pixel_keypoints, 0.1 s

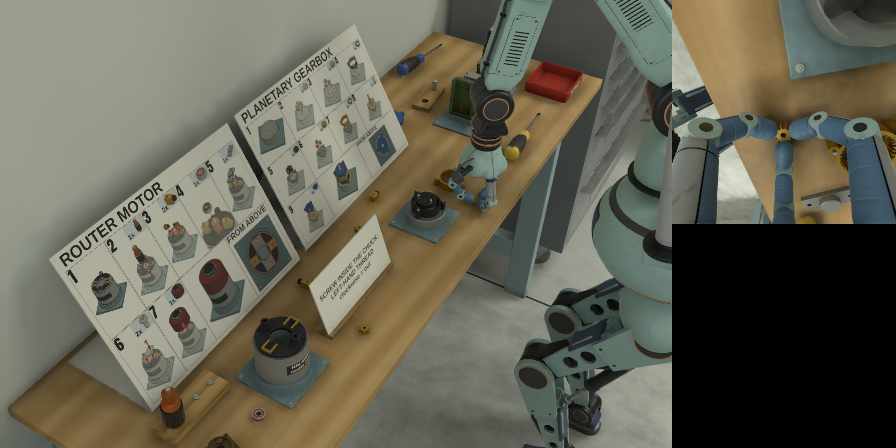R 297 -46 1697, 1 76 65, -30 -62 73, 14, tips 0 -16 133, 13 7 133, -13 8 133. Base. Camera 1086, 0 -75 -66

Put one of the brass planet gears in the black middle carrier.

R646392497642466500638457494t500503498i493496495m506496496 B500500500
